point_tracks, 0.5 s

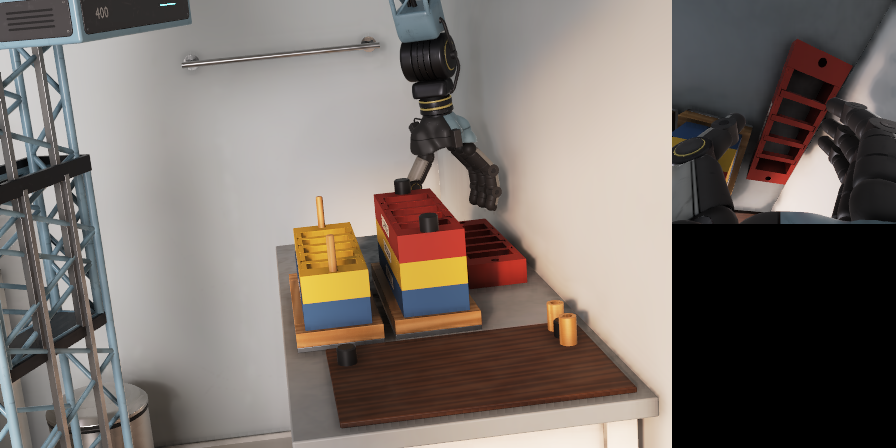R 215 -34 1900, 18 94 28, 90 -27 33, 106, tips 0 -66 176, 30 64 178, 0 63 178, -30 64 178. Base. Camera 537, -9 -97 -24
0: (441.1, 142.0, 1.867)
1: (421.3, 213.9, 1.879)
2: (480.4, 195.8, 1.920)
3: (0.000, -0.066, 0.176)
4: (0.030, 0.064, 0.178)
5: (0.000, 0.063, 0.178)
6: (-0.030, 0.064, 0.178)
base: (0.000, 0.000, 0.000)

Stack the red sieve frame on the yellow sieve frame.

0: (463.4, 162.4, 1.850)
1: (439.6, 232.8, 1.876)
2: (506.8, 219.4, 1.881)
3: (0.000, -0.065, 0.176)
6: (-0.030, 0.063, 0.178)
